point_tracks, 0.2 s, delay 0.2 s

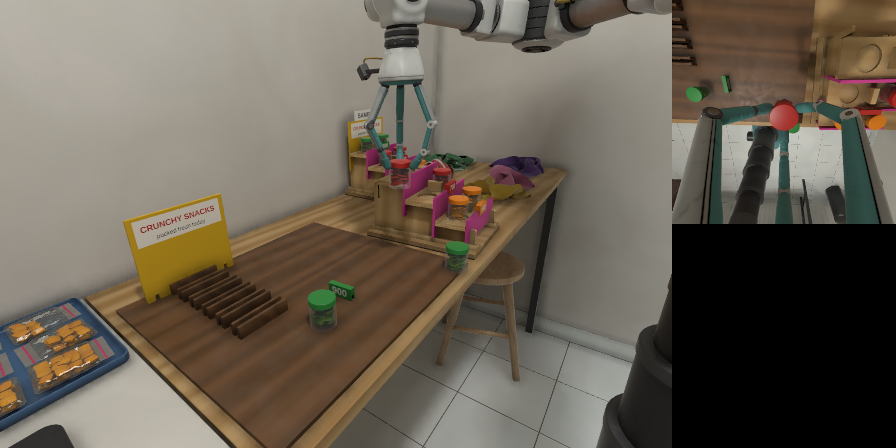R 126 -120 697, 5 93 36, 93 -18 33, 39, tips 0 -26 198, 22 13 199, -22 13 199. Base. Camera 370, -6 -93 -36
0: (399.8, 97.3, 0.654)
1: (385.9, 163.8, 0.688)
2: (411.8, 160.2, 0.707)
3: (0.000, -0.026, 0.198)
4: (0.022, 0.013, 0.199)
5: (-0.022, 0.013, 0.199)
base: (0.000, 0.000, 0.000)

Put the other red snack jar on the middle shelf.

0: (423.4, 91.0, 0.738)
1: (413.4, 150.4, 0.773)
2: (430.0, 147.9, 0.789)
3: (0.000, -0.011, 0.194)
4: (0.002, 0.000, 0.192)
5: (-0.002, 0.001, 0.192)
